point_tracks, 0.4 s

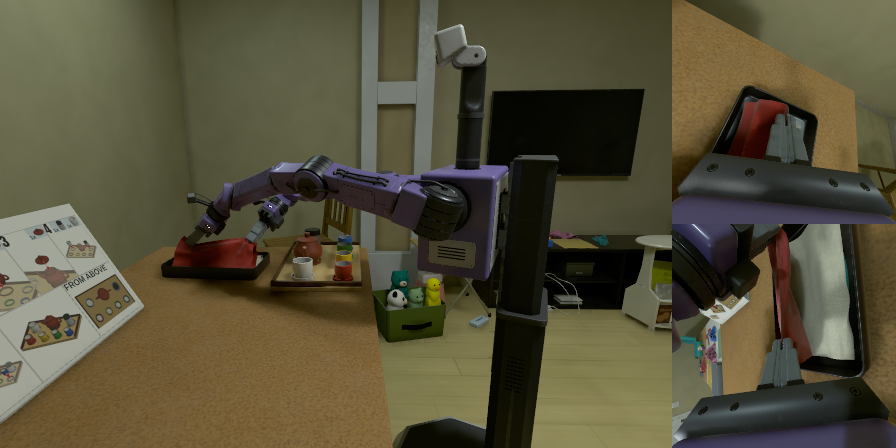R -267 47 1191, -52 73 -44, -2 50 86, 2. L -455 52 1187, -71 63 32, -3 -48 88, 2. Base. Camera 410, -1 -98 -22
0: (273.0, 210.5, 1.243)
1: (249.9, 236.2, 1.181)
2: (251.1, 239.5, 1.200)
10: (213.5, 215.1, 1.149)
11: (191.6, 237.6, 1.197)
12: (189.5, 241.2, 1.177)
base: (0.000, 0.000, 0.000)

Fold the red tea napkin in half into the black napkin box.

0: (273.5, 210.6, 1.250)
1: (251.0, 236.1, 1.186)
2: (252.1, 239.5, 1.206)
10: (213.9, 215.4, 1.152)
11: (191.5, 237.9, 1.198)
12: (189.5, 241.6, 1.179)
